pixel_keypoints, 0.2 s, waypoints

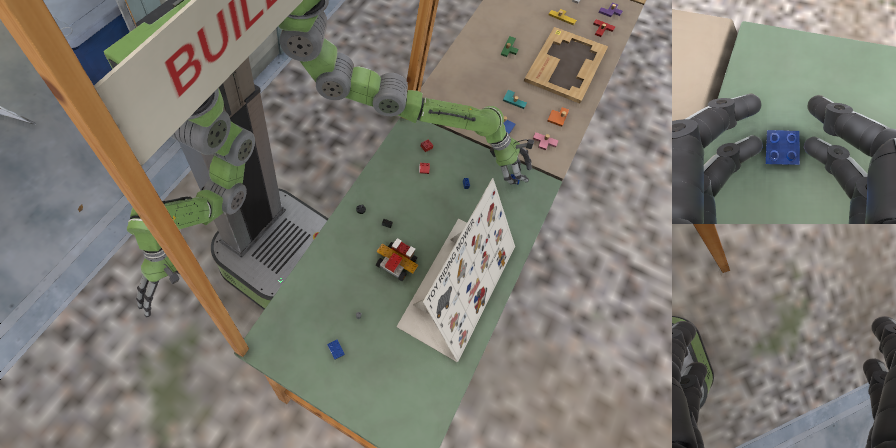R -444 187 1319, -1 76 65, -73 44 -52, 126, tips 18 -74 147, 18 74 147, -18 74 147, -18 -74 147. L 611 -166 1627, 61 57 54, -37 81 -45, 34, tips 18 25 147, 18 -25 147, -18 -25 146, -18 25 147. Base. Camera 1387, 0 -48 -87

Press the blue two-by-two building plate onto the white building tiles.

R324555500 L667389502681432503684417500i500500500m500500500r500500500 B500500500
